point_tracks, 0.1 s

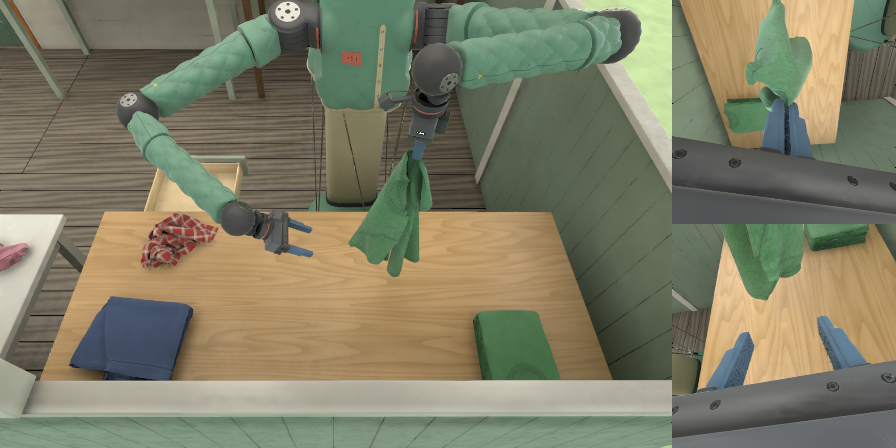R -79 48 1181, 82 29 49, 7 80 -59, 70. L 180 -157 933, 0 57 82, 30 -78 55, 2. Base. Camera 2116, 1 -57 -82
0: (267.8, 227.8, 1.122)
1: (306.1, 227.1, 1.207)
2: (307.0, 254.0, 1.154)
10: (426.9, 108.0, 0.834)
11: (418.1, 148.0, 0.939)
12: (416.1, 155.0, 0.926)
base: (0.000, 0.000, 0.000)

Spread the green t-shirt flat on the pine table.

0: (267.8, 229.9, 1.116)
1: (306.0, 228.5, 1.203)
2: (307.6, 255.5, 1.150)
10: (426.7, 106.6, 0.834)
11: (418.8, 147.1, 0.938)
12: (415.2, 154.0, 0.926)
